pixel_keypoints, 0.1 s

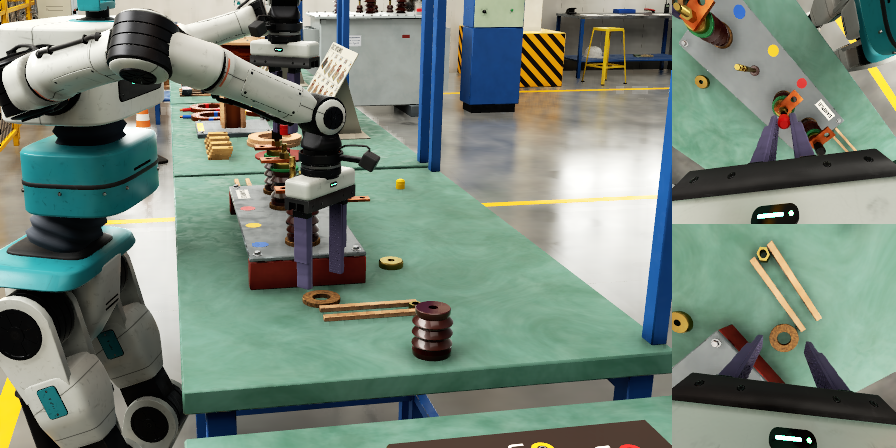R -24 79 1428, 0 96 29, -57 24 -79, 77. L -100 -193 1739, -1 96 29, -91 -12 39, 21. Base. Camera 532, 0 -96 -28

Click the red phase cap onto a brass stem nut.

R484465500 L447267498443358496452360501 B500500500
